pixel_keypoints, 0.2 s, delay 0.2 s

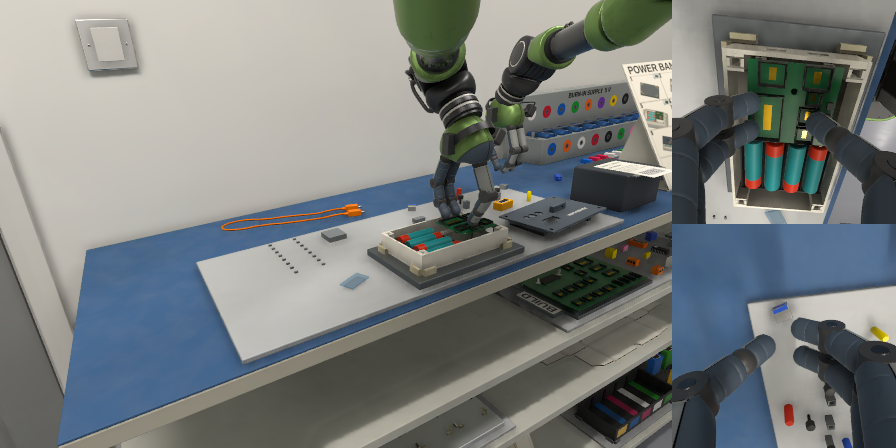R 386 -137 948, 10 94 33, 44 25 -86, 12, tips 0 -15 145, 12 14 146, -12 14 146. L 206 -19 670, 6 93 37, 46 31 -83, 34, tips 0 25 145, 12 -25 147, -12 -25 147. Base. Camera 308, -7 -93 -36

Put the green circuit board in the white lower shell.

R666331500658409503671412497t500499500i500500500m500500500 L628384506632496516616486497t500490497i500509498m500509498 B500500500
